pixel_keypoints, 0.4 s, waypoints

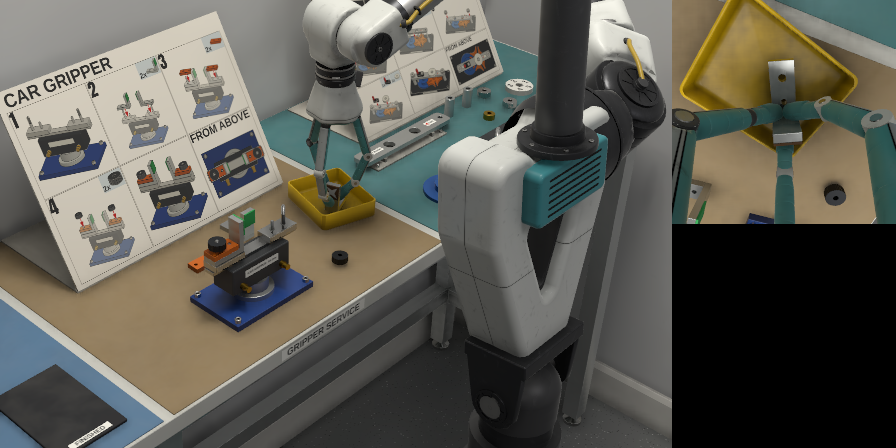R -5 -45 1775, -2 84 55, 60 45 -66, 5, tips 0 -8 198, 7 2 198, -10 7 200. Camera 976, 2 -84 -55

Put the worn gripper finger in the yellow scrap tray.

R497365503492459502500467504t500504498i495501498m510493496
